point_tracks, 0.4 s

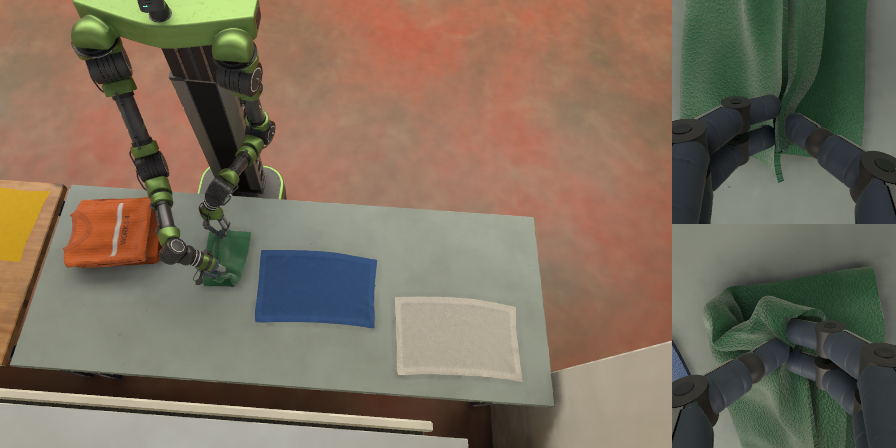R -456 190 1802, 17 42 89, -98 -2 20, 0, tips 0 -6 141, 12 9 145, -12 8 145. L -464 38 1866, 12 75 66, -98 -2 20, 2, tips 0 8 143, 12 -11 145, -12 -11 146. Base. Camera 2599, 2 -40 -91
0: (203.5, 261.3, 1.695)
1: (219.1, 272.3, 1.800)
2: (214.3, 272.1, 1.804)
3: (0.000, -0.006, 0.141)
4: (0.012, 0.009, 0.145)
5: (-0.012, 0.008, 0.145)
10: (209.8, 209.5, 1.787)
11: (216.2, 232.4, 1.868)
12: (221.3, 232.5, 1.864)
13: (0.000, 0.008, 0.143)
14: (0.012, -0.011, 0.145)
15: (-0.012, -0.011, 0.146)
base: (0.000, 0.000, 0.000)

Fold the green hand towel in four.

0: (196.0, 263.1, 1.720)
1: (214.7, 273.7, 1.821)
2: (210.2, 273.7, 1.827)
3: (0.000, 0.010, 0.133)
4: (0.012, -0.006, 0.138)
5: (-0.012, -0.007, 0.137)
10: (200.2, 211.8, 1.817)
11: (209.7, 234.4, 1.896)
12: (214.0, 234.3, 1.890)
13: (0.000, -0.012, 0.132)
14: (0.012, 0.007, 0.137)
15: (-0.012, 0.006, 0.138)
